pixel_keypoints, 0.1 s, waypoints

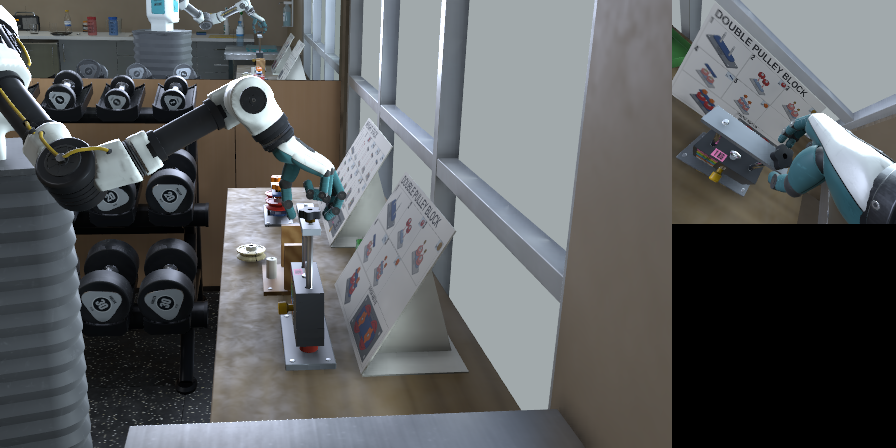R -46 -21 1367, -3 96 28, 99 -2 16, 46, tips 15 16 124, 24 78 125, 6 77 125, -10 40 66, -22 39 59. Base. Camera 661, 2 -95 -30

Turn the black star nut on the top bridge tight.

R474378498458484491488477507t500503500i500497500m500497500l500500500 B500500500
